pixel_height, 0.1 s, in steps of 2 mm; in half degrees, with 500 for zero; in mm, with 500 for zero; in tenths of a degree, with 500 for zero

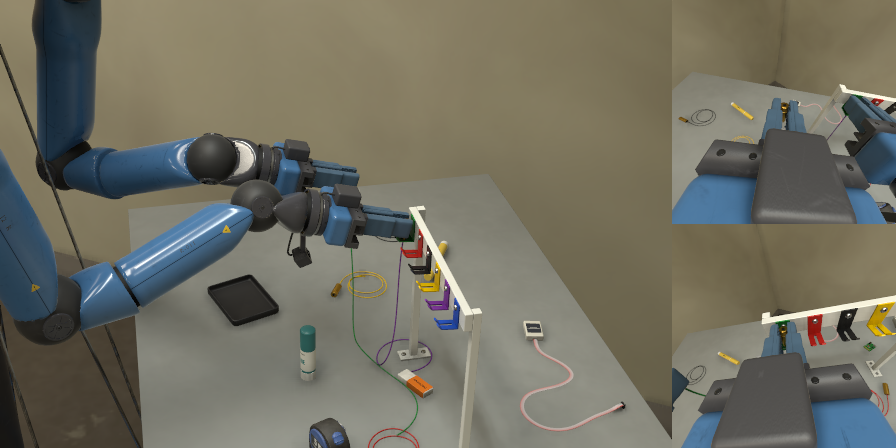R 101 804 1305, 95 26 19, 20 0 -98, 10. L 23 793 1427, 95 26 20, 20 0 -98, 10. Base. Camera 1929, 0 52 85, 100 0 0

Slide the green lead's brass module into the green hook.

R400220565500500500490 L348177568500500500490 B500500500
